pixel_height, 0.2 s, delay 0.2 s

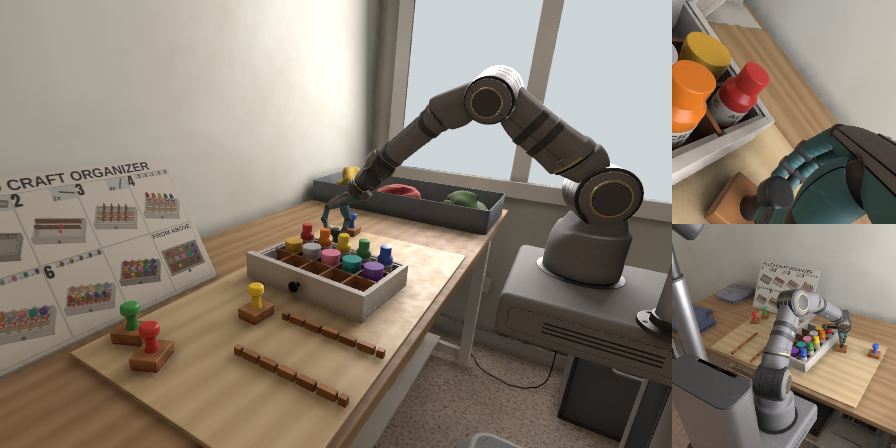R 14 350 976, 0 100 0, -93 0 37, 22, tips 13 23 104, 18 58 105, 4 58 105. Base. Camera 421, 1 32 95, 100 -4 0

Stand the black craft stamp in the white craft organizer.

R337203148500505500485t501515495i500487497m500495499
